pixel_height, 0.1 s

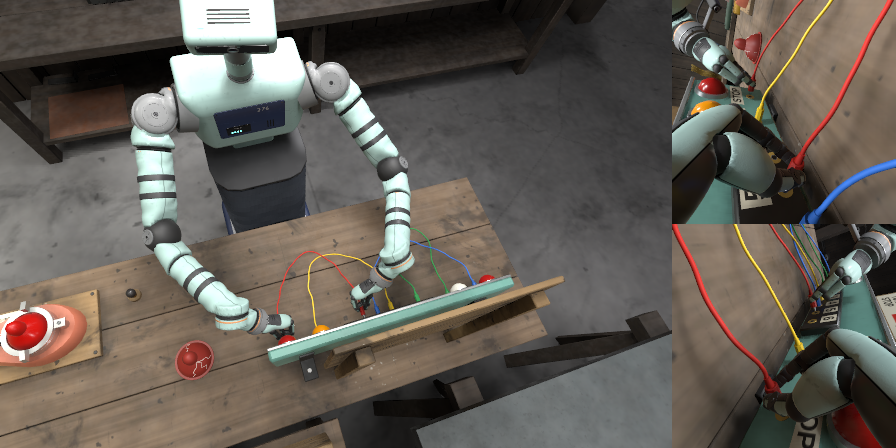R -58 1071 151, 17 90 -40, 95 -4 31, 1, tips 11 30 104, 13 50 106, 6 37 54. L 154 1072 233, 12 89 -44, 94 4 33, 2, tips 11 -29 105, 13 -49 106, 6 -37 54. Base. Camera 1128, 7 91 42, 100 -8 0

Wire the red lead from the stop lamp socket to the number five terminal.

R284336057500500500499t501507498i501492498m500500501 L361308056500500500499t502490497i501509497m500500500 B500500500
